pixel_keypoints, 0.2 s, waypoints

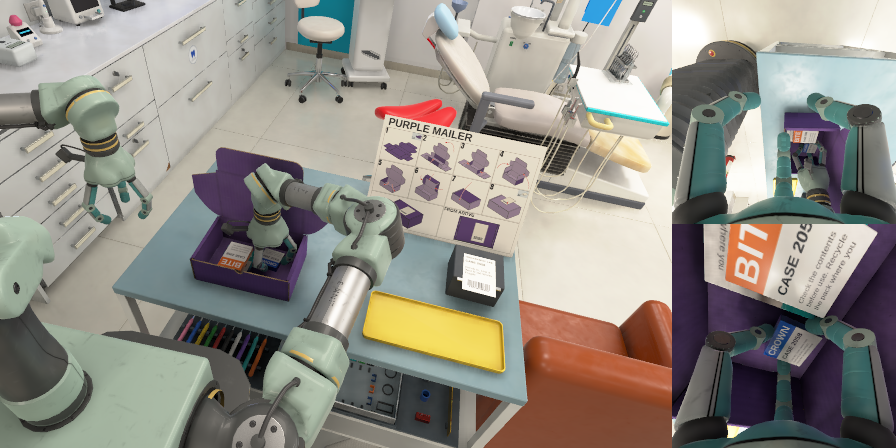R -166 91 1030, -9 72 69, 38 -62 69, 46, tips 0 -21 146, 32 18 146, -31 18 146. L -440 -32 865, -9 72 69, -32 -68 66, 60, tips 0 38 147, 33 -19 147, -33 -19 147. Base. Camera 809, 9 -72 -69

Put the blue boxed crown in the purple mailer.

R432502500428564506438544494t500504498i493496498m508497498 L272405500289457503289497498t500500500i500499500m499500500 B500500500
